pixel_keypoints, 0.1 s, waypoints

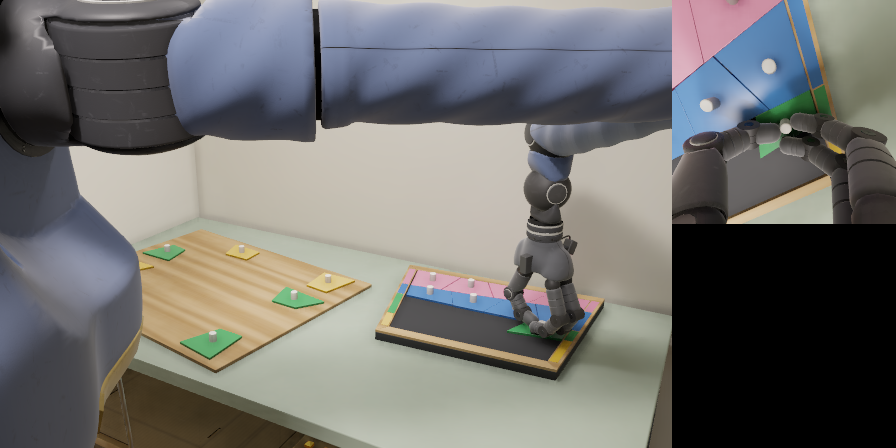R 365 190 1195, 4 95 32, 53 25 -81, 4, tips 0 -15 159, 15 17 161, -15 6 157. Base. Camera 600, 0 -94 -33

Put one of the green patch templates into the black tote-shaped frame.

R704558499691643505709657492t500490500i500508500m500515502 B500500500
